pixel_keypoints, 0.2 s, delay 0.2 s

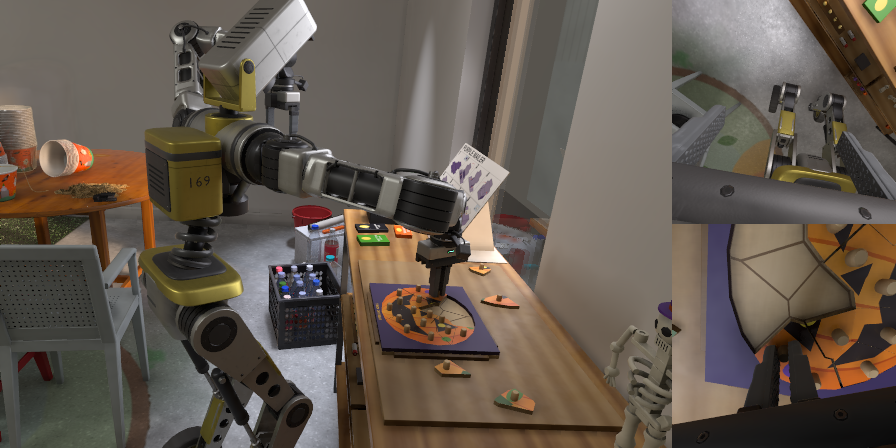R 230 151 1096, -6 94 34, -89 11 -44, 11. L -155 -254 1365, -6 94 34, 61 31 -73, 110. Base. Camera 549, 6 -94 -34

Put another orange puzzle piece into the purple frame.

R607526500606596502592600498 B500500500
